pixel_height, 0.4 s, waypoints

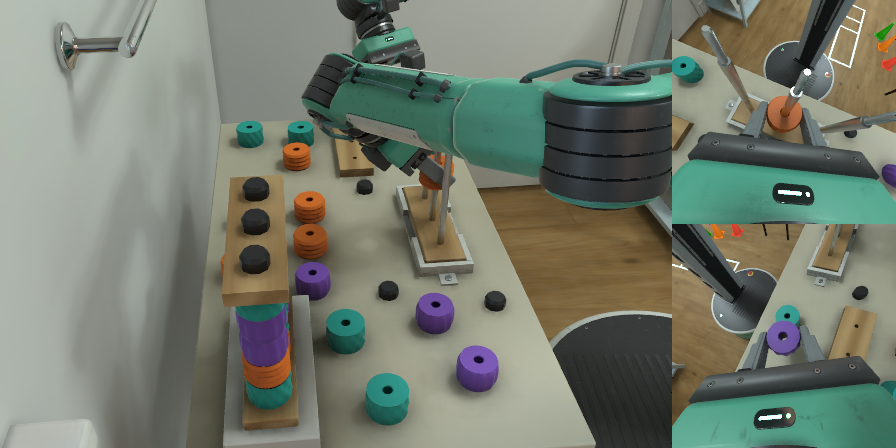R 122 533 1099, 41 70 -58, -82 0 -57, 46. L 135 506 813, 67 71 24, 33 0 -94, 47. Base. Camera 616, -1 59 80, 100 2 0

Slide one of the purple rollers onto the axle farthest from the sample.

R414078146500500500490 L432206046500500501490 B500500500
